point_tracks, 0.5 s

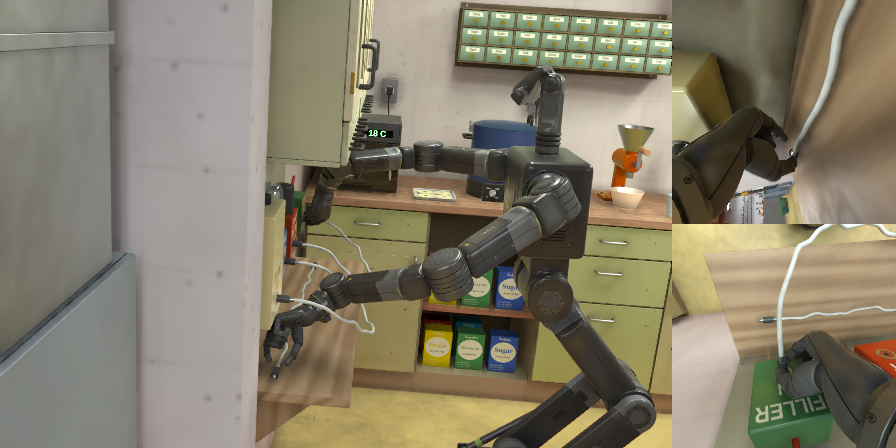R -93 -27 2483, -66 30 69, 18 95 -24, 0, tips 20 46 119, 16 70 127, 7 45 62, -10 43 56, -22 42 51. L -134 314 1788, -17 83 -54, 98 18 -3, 16, tips 15 -25 125, 15 -69 125, 6 -43 74, -10 -41 66, -21 -40 60. Base. Camera 794, 6 -97 -25
0: (330.8, 202.9, 2.401)
1: (305.9, 211.7, 2.486)
2: (307.0, 217.6, 2.481)
3: (0.020, 0.046, 0.119)
4: (0.016, 0.070, 0.127)
5: (0.007, 0.045, 0.062)
6: (-0.010, 0.043, 0.056)
7: (-0.022, 0.042, 0.051)
10: (288.0, 311.7, 1.852)
11: (285.2, 358.9, 1.788)
12: (270.1, 356.0, 1.789)
13: (0.015, -0.025, 0.125)
14: (0.015, -0.069, 0.125)
15: (0.006, -0.043, 0.074)
16: (-0.010, -0.041, 0.066)
17: (-0.021, -0.040, 0.060)
base: (0.000, 0.000, 0.000)

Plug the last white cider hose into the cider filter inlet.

0: (333.2, 209.2, 2.397)
1: (308.0, 213.4, 2.484)
2: (308.1, 219.3, 2.480)
3: (0.019, 0.065, 0.110)
4: (0.021, 0.030, 0.110)
6: (-0.011, 0.044, 0.055)
10: (287.5, 312.1, 1.853)
11: (284.7, 359.2, 1.788)
12: (269.7, 356.4, 1.789)
16: (-0.010, -0.040, 0.065)
